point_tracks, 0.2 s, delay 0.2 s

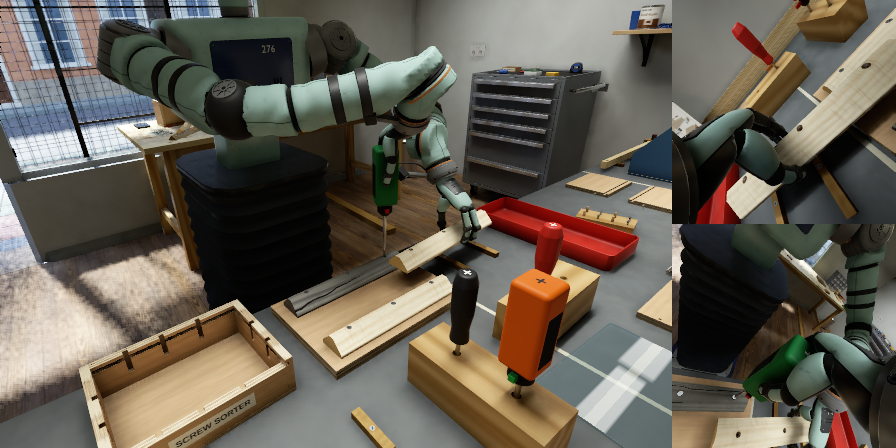R 95 -89 727, -3 91 42, -14 -42 90, 36, tips 21 16 104, 17 64 105, 3 65 105. L 246 21 816, 5 90 43, -59 -32 74, 42, tips 13 -11 105, 17 -66 105, 4 -66 105. Base. Camera 1251, -5 -90 -43
0: (392.6, 108.1, 0.677)
1: (390.4, 179.7, 0.702)
2: (382.7, 170.3, 0.752)
3: (0.021, 0.016, 0.104)
4: (0.017, 0.064, 0.105)
5: (0.003, 0.065, 0.105)
10: (458.2, 178.1, 0.765)
11: (441.3, 228.0, 0.839)
12: (465.6, 238.1, 0.794)
13: (0.013, -0.011, 0.105)
14: (0.017, -0.066, 0.105)
15: (0.004, -0.066, 0.105)
base: (0.000, 0.000, 0.000)

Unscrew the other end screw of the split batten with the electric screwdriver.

0: (392.6, 109.1, 0.678)
1: (389.2, 179.2, 0.710)
2: (383.6, 172.3, 0.747)
3: (0.019, 0.040, 0.097)
4: (0.017, 0.047, 0.101)
5: (0.003, 0.058, 0.103)
10: (458.1, 177.9, 0.765)
11: (444.0, 229.0, 0.834)
12: (462.5, 236.7, 0.799)
13: (0.014, -0.041, 0.097)
14: (0.017, -0.047, 0.101)
15: (0.004, -0.054, 0.102)
